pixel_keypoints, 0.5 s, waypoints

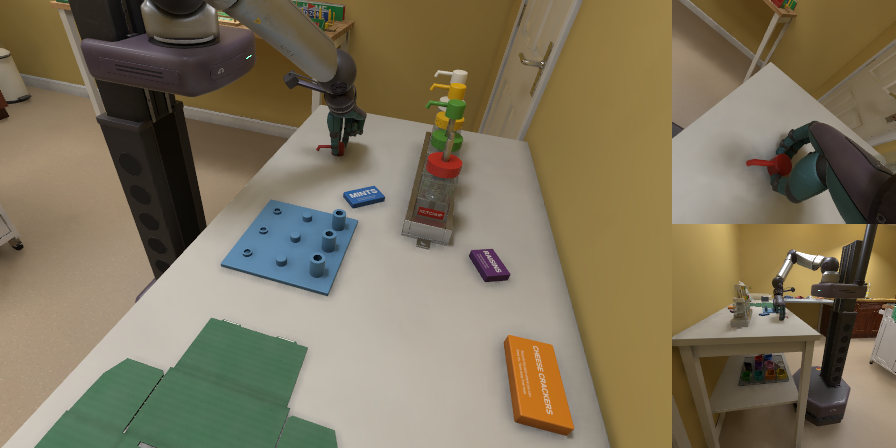R 6 -189 883, -7 77 63, 30 -59 75, 26, tips 15 27 124, 24 67 125, 7 67 125, -10 40 59, -22 41 53. Base. Camera 1289, 7 -77 -63

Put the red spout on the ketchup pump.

R520271405513358419517350409t500504499i499498500m500498499r500501501l500500500 B500500500
